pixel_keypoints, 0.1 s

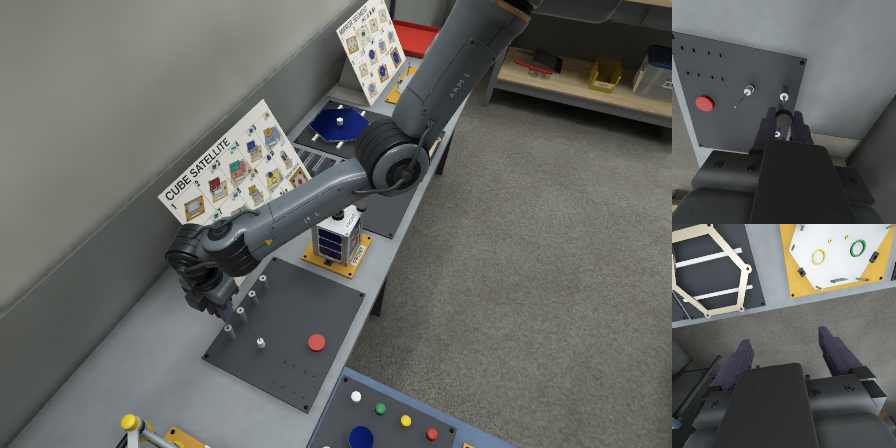R 418 -564 1248, 0 65 76, 43 -69 59, 94. L -239 177 808, -1 65 76, -90 -33 27, 24. Base. Camera 862, 0 -65 -76

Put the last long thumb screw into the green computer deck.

L365562462376610462384615470 B500500500
